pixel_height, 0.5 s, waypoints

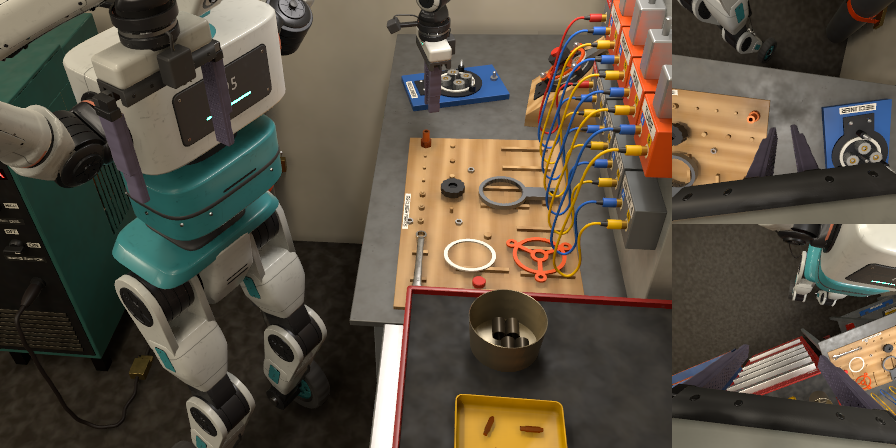R -222 504 699, 0 100 0, 63 0 77, 128. L 159 874 1386, 0 100 0, -14 0 99, 25. Base. Camera 954, -5 66 75, 100 7 0

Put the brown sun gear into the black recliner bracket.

R182161450500500500500 L426123068500501500500 B500500500
